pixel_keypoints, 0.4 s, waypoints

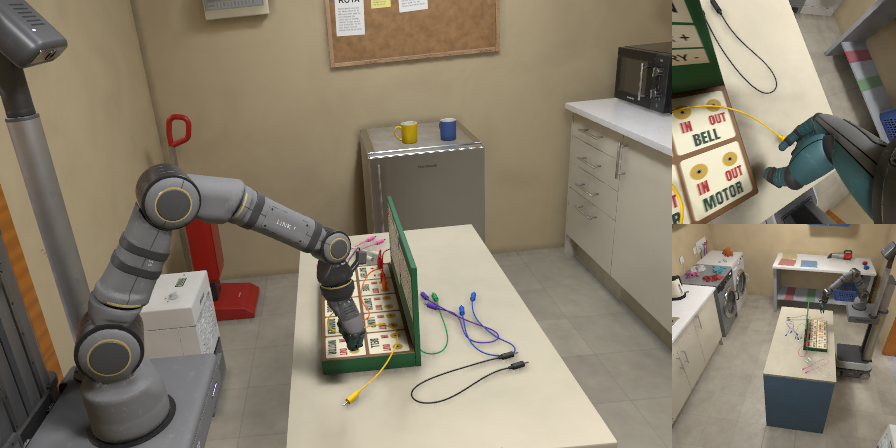R 23 231 1157, -13 63 76, 46 72 -52, 17, tips 13 18 104, 13 60 105, 5 37 62. Base. Camera 756, -9 -92 -37

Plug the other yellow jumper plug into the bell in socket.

R537610518509677474518696458t500500500i499500500m500500500 B500500500
